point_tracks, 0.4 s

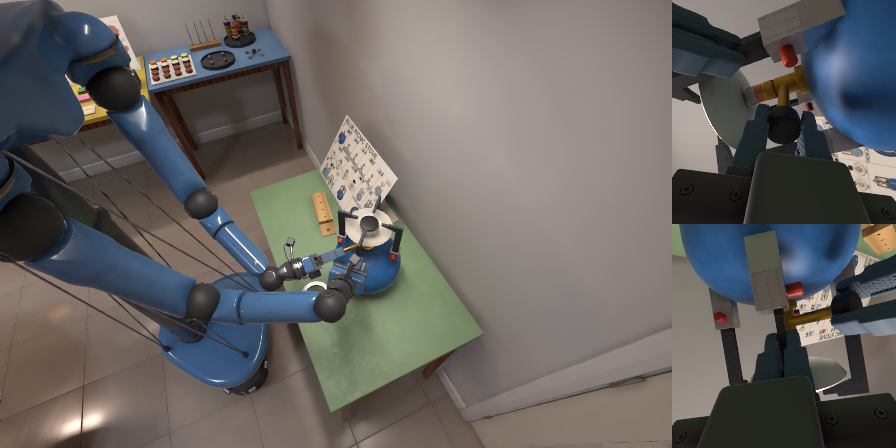R 65 113 921, 35 -36 87, -92 -28 25, 7. L 10 91 979, 92 -34 20, -16 15 98, 30. Base. Camera 1046, -4 -59 -80
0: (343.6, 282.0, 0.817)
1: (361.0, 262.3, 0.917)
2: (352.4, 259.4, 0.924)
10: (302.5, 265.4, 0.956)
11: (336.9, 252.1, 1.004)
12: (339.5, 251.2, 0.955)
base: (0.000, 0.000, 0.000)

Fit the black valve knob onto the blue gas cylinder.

0: (343.3, 281.8, 0.819)
1: (362.7, 262.9, 0.917)
2: (350.6, 258.8, 0.927)
10: (301.6, 265.5, 0.956)
11: (335.7, 252.2, 1.010)
12: (338.9, 251.2, 0.950)
